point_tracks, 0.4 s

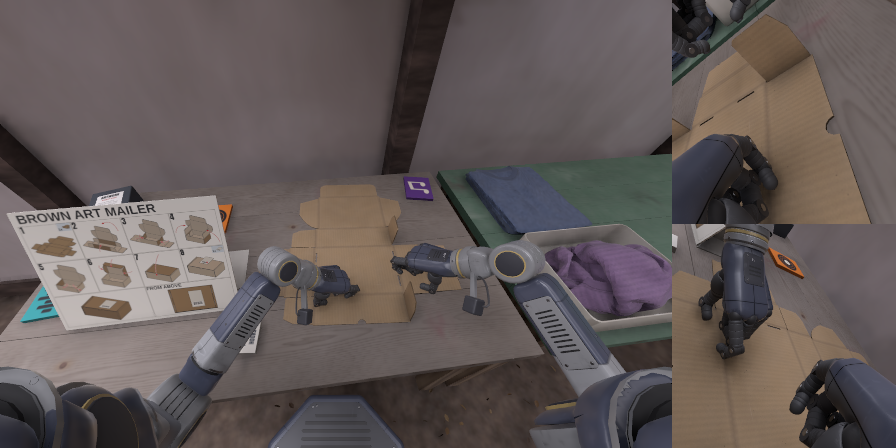R 183 139 597, -12 60 79, -82 -51 27, 29, tips 16 16 107, 16 78 107, 6 43 74, -10 40 66, -21 40 59. L -1 207 652, 0 66 75, -96 22 -19, 29, tips 16 -16 107, 16 -78 107, 6 -43 75, -10 -40 67, -21 -40 59. Base. Head 0 48. Camera 623, 0 -67 -74
0: (429.5, 255.2, 0.502)
1: (417.9, 285.0, 0.591)
2: (400.0, 273.7, 0.604)
3: (0.016, 0.016, 0.107)
4: (0.016, 0.078, 0.107)
5: (0.006, 0.043, 0.074)
6: (-0.010, 0.040, 0.066)
7: (-0.021, 0.040, 0.059)
10: (334.6, 277.8, 0.563)
11: (325.9, 302.1, 0.648)
12: (343.4, 297.1, 0.657)
13: (0.016, -0.016, 0.107)
14: (0.016, -0.078, 0.107)
15: (0.006, -0.043, 0.075)
16: (-0.010, -0.040, 0.067)
17: (-0.021, -0.040, 0.059)
base: (0.000, 0.000, 0.000)
head: (0.000, 0.839)

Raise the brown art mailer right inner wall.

0: (436.7, 251.3, 0.494)
1: (424.1, 282.1, 0.582)
2: (405.5, 271.2, 0.594)
6: (-0.010, 0.041, 0.066)
10: (334.6, 279.8, 0.570)
11: (325.0, 304.2, 0.654)
12: (344.2, 298.7, 0.664)
13: (0.019, -0.013, 0.108)
14: (0.015, -0.081, 0.109)
16: (-0.010, -0.040, 0.066)
head: (-0.002, 0.838)
